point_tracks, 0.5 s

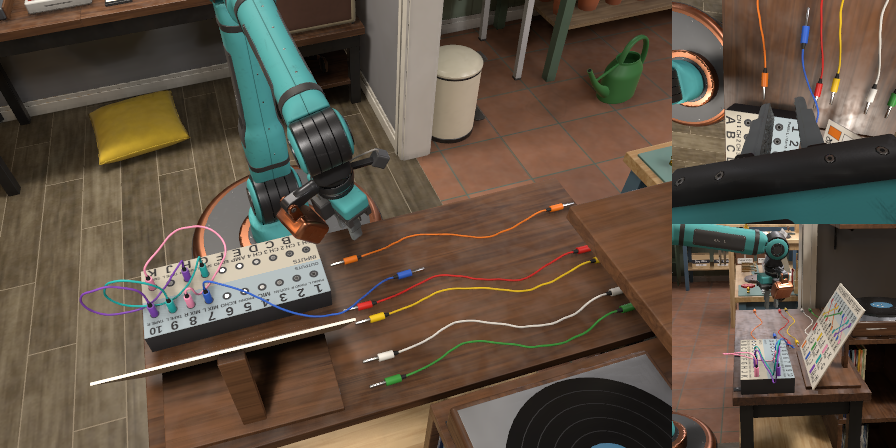R 25 4 1018, 21 57 80, 59 58 -57, 26. Camera 1726, -6 -67 -74
0: (334.5, 184.0, 0.922)
1: (341.1, 218.1, 1.031)
2: (356.4, 232.9, 1.005)

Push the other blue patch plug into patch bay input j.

0: (354.1, 219.6, 0.982)
1: (382.5, 240.3, 1.082)
2: (390.6, 258.0, 1.052)
